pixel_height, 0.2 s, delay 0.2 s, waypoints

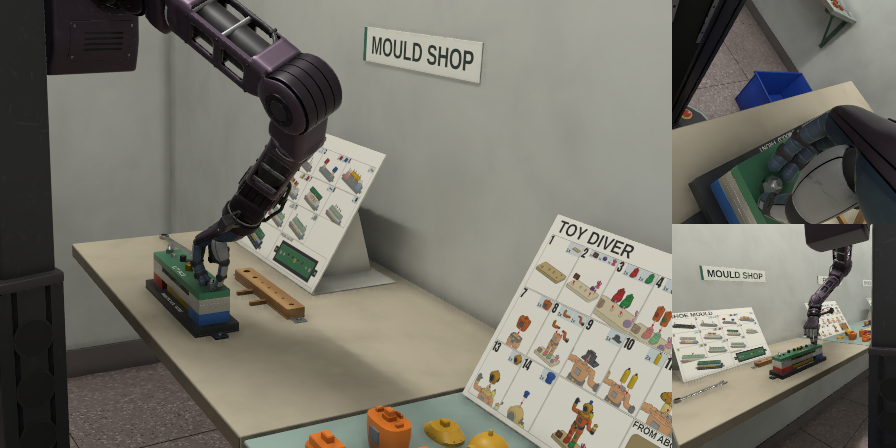R -189 506 1444, 0 100 0, -81 0 59, 17, tips 13 25 104, 19 54 105, 5 54 105, -8 33 55, -18 33 50. Base. Camera 594, 1 27 96, 100 -4 0

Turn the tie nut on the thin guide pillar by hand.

R210280087500500500494t500505500i500495500m500495500r500500500l500500500 B500500500
